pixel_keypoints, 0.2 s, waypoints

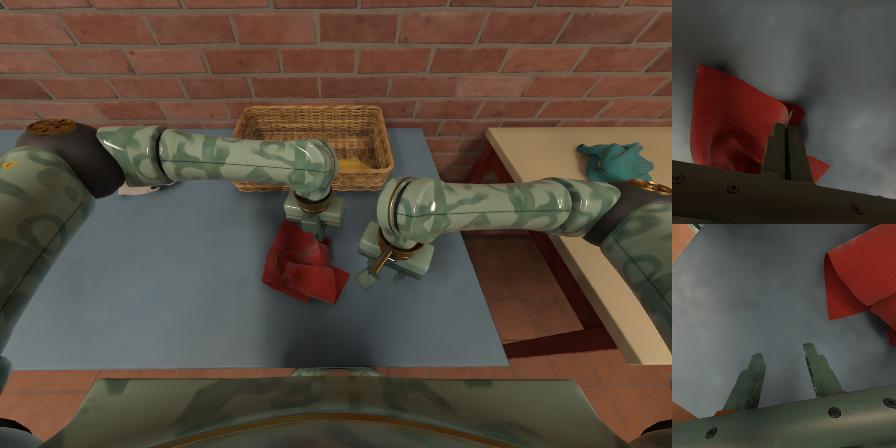R 98 97 456, 0 56 83, -89 -38 26, 44. L -40 25 523, 0 56 83, 98 17 -12, 2. Base. Head 0 56. Camera 497, 0 -56 -83

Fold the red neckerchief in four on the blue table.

R554526506 L468462475477514480471513477 B500500500
